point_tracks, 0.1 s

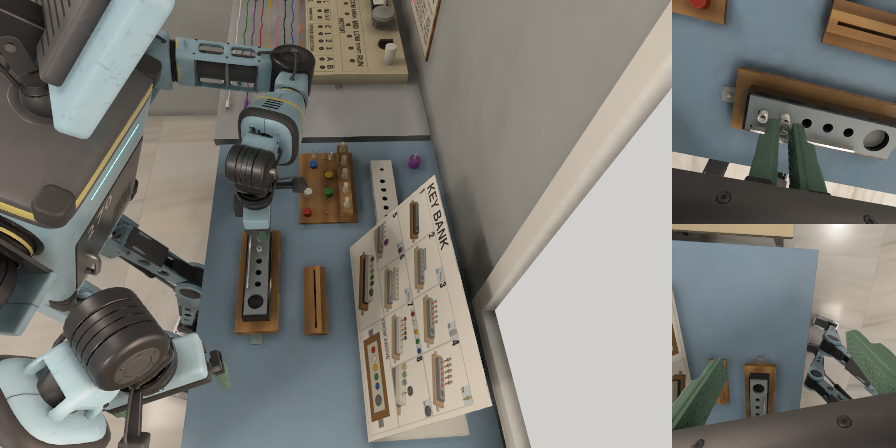R -206 223 586, -2 57 82, -94 26 -20, 110. L -154 16 951, -3 55 83, 5 83 -55, 10. Base. Camera 920, 2 -56 -83
0: (147.4, 365.6, 0.487)
1: (226.4, 377.2, 0.599)
2: (125.3, 410.8, 0.573)
10: (255.7, 196.4, 0.851)
11: (261.9, 236.5, 0.942)
12: (262.4, 224.5, 0.959)
base: (0.000, 0.000, 0.000)

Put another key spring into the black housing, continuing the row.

0: (147.4, 365.6, 0.487)
1: (226.4, 377.1, 0.599)
2: (125.3, 410.7, 0.573)
10: (249.1, 214.8, 0.850)
11: (256.3, 251.3, 0.944)
12: (256.8, 243.1, 0.955)
